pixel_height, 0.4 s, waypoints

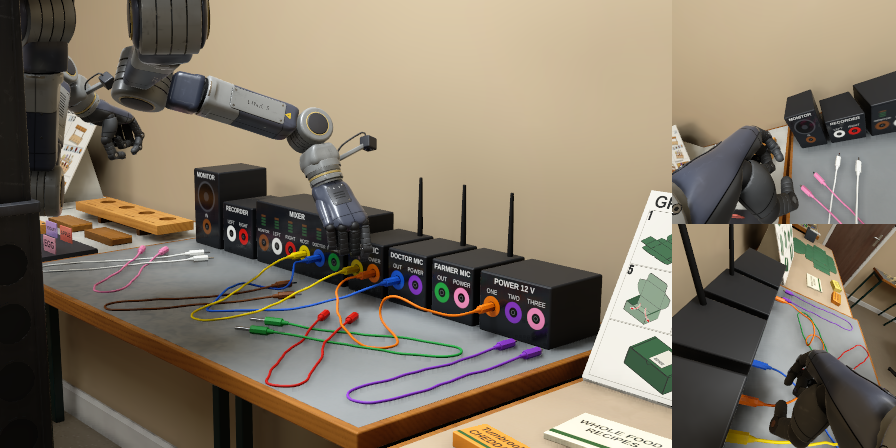R 31 419 1766, 7 97 24, 44 19 -88, 12, tips 18 28 106, 18 66 108, 6 43 74, -10 41 65, -21 40 59. L -429 292 2120, 25 97 3, -47 15 -87, 12, tips 17 -28 106, 17 -66 108, 6 -43 74, -10 -40 66, -21 -39 60. Base. Camera 504, 0 20 98, 100 0 0

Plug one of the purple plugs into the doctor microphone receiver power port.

R380258116493487494501t500500500i499500500m500500500r500499500l500499501 L128158212500500500501t500500500i500500500m500500501r500500499l500500499
